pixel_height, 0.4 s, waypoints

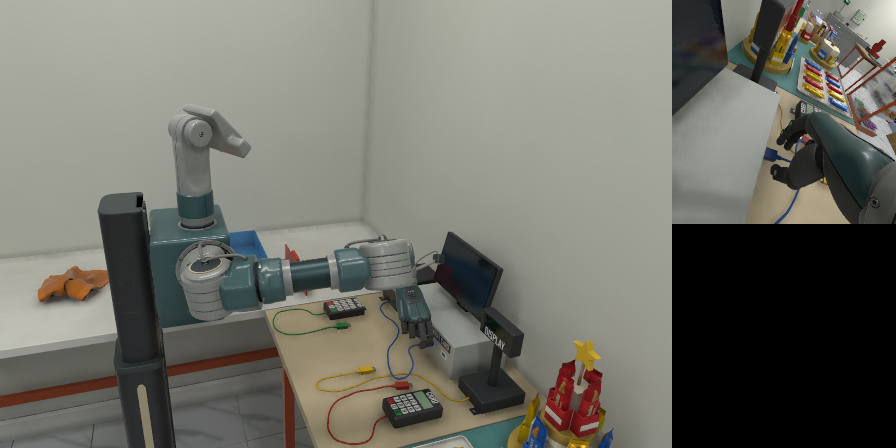R 235 755 1092, 14 99 3, 17 0 -99, 30, tips 15 24 125, 24 69 125, 6 69 125, -10 40 66, -21 39 59. Base. Camera 825, 1 38 93, 100 -2 0

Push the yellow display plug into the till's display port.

R401328107507486474501t500500500i500500500m500500500r500500499l500500500 B500500500
